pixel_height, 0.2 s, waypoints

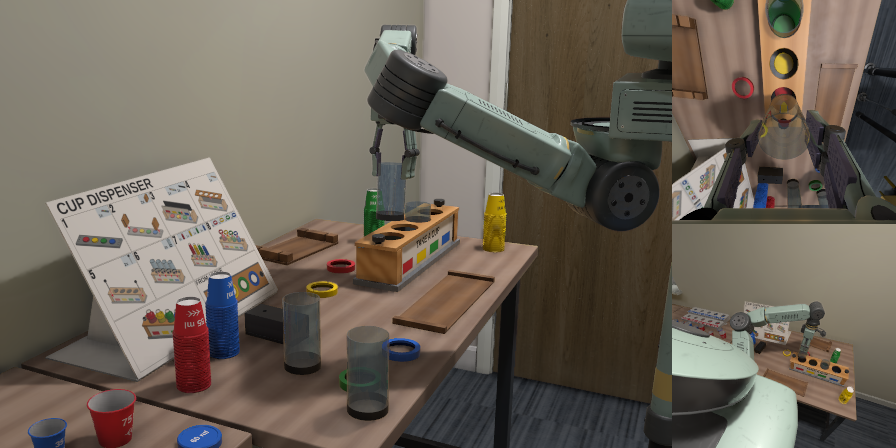R 110 276 1427, -4 99 -9, 88 -1 -47, 55. Base. Camera 507, 0 26 96, 100 1 0

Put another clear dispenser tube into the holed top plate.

R392178209501500500491 B500500500
